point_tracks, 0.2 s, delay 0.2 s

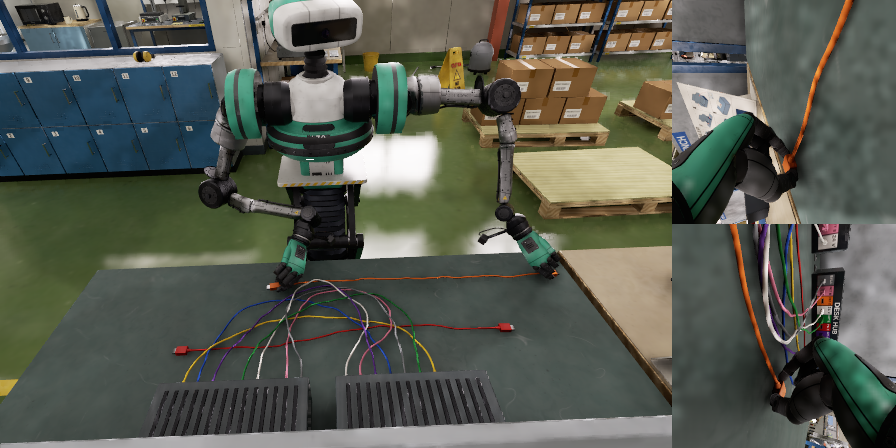R -168 179 1093, -65 69 30, 23 56 -79, 10, tips 15 29 124, 15 64 126, 7 44 74, -10 40 66, -21 39 59. L 636 143 1097, 73 55 39, 2 -60 80, 8, tips 15 -30 123, 15 -62 125, 7 -44 65, -10 -41 58, -22 -41 53. Base. Camera 795, -3 -81 -59
0: (304.1, 256.1, 1.057)
1: (278.3, 279.6, 1.105)
2: (279.4, 286.4, 1.081)
3: (0.015, 0.029, 0.124)
4: (0.015, 0.064, 0.126)
5: (0.007, 0.044, 0.074)
6: (-0.010, 0.040, 0.066)
7: (-0.021, 0.039, 0.059)
10: (526.3, 249.7, 1.049)
11: (545.4, 267.5, 1.108)
12: (549.5, 274.1, 1.085)
13: (0.015, -0.030, 0.123)
14: (0.015, -0.062, 0.125)
15: (0.007, -0.044, 0.065)
16: (-0.010, -0.041, 0.058)
17: (-0.022, -0.041, 0.053)
base: (0.000, 0.000, 0.000)

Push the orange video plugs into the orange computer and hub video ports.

0: (304.1, 256.6, 1.058)
1: (278.4, 281.0, 1.102)
2: (279.1, 285.6, 1.087)
3: (0.016, 0.041, 0.121)
4: (0.018, 0.049, 0.122)
5: (0.007, 0.044, 0.072)
6: (-0.010, 0.040, 0.064)
7: (-0.021, 0.039, 0.057)
10: (526.3, 249.9, 1.050)
11: (546.0, 268.6, 1.105)
12: (548.9, 273.3, 1.089)
13: (0.016, -0.037, 0.122)
14: (0.017, -0.055, 0.123)
15: (0.007, -0.045, 0.063)
16: (-0.010, -0.042, 0.057)
17: (-0.022, -0.042, 0.051)
